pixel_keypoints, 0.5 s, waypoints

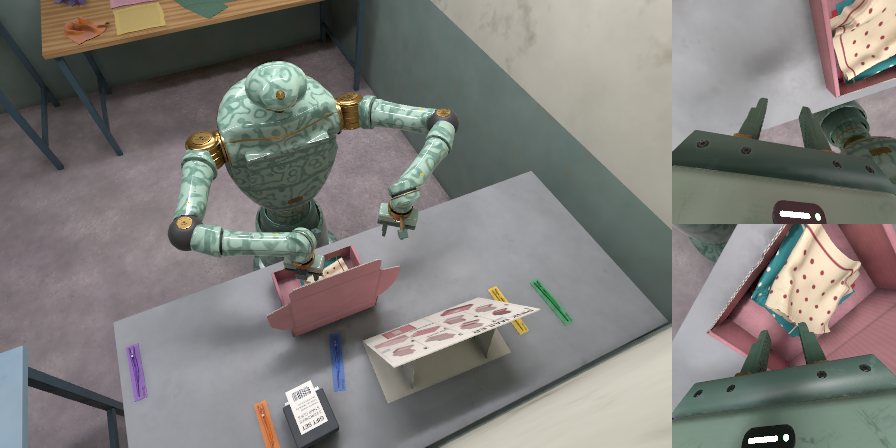R -84 162 1219, 6 51 86, 98 14 -15, 39. L 179 30 1236, -2 55 84, -98 -18 10, 45. Base. Camera 2039, 1 -55 -84

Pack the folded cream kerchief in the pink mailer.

R472556515466584508484581517 L573475506557509501576506510 B500501500
